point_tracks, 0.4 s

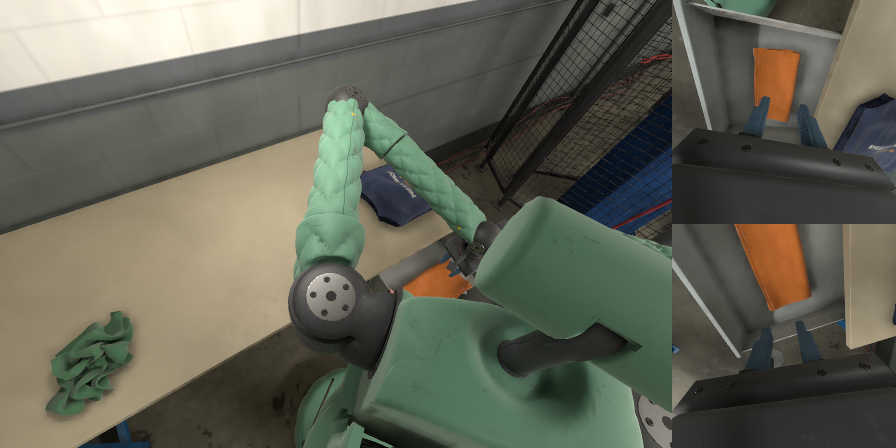R 540 94 1064, -14 49 86, -45 -81 38, 33. L 361 139 986, -14 49 86, -45 -81 38, 39. Base. Camera 1828, 9 -56 -82
0: (513.1, 234.4, 0.961)
1: (495.9, 256.7, 1.054)
2: (486.0, 243.8, 1.074)
10: (466.6, 250.9, 0.882)
11: (442.2, 258.3, 0.997)
12: (453.1, 274.2, 0.975)
base: (0.000, 0.000, 0.000)

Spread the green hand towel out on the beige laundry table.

0: (521.7, 225.9, 0.933)
1: (502.4, 250.7, 1.022)
2: (493.2, 238.1, 1.044)
10: (458.7, 231.2, 0.863)
11: (435.8, 241.9, 0.978)
12: (445.7, 258.1, 0.952)
